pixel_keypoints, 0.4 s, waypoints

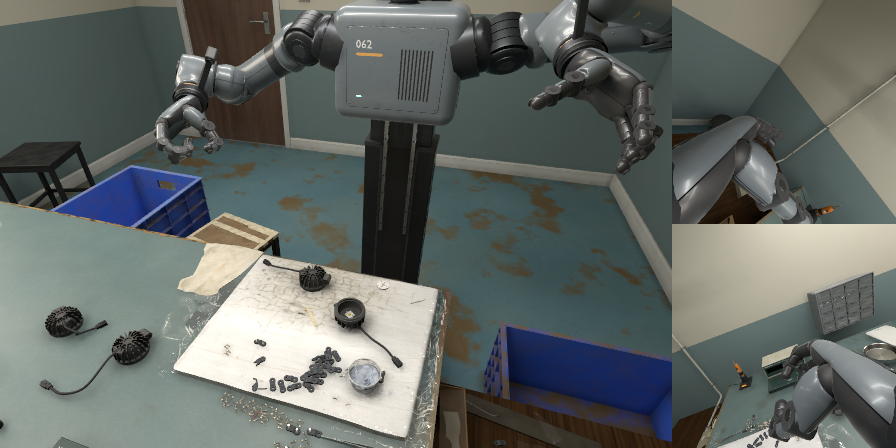R -241 -118 685, 58 79 -19, -71 38 -59, 16, tips 17 22 108, 26 67 109, 6 44 75, -13 40 67. L 298 -121 463, -67 65 -37, -74 -54 40, 96, tips 17 13 122, 29 -106 123, 6 -107 125, -18 -107 121. Camera 645, -1 -83 -56

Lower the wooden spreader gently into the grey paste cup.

R352350522390427530376433538t501508498i500493497m500500497r500500497 L788272500702318500800381500
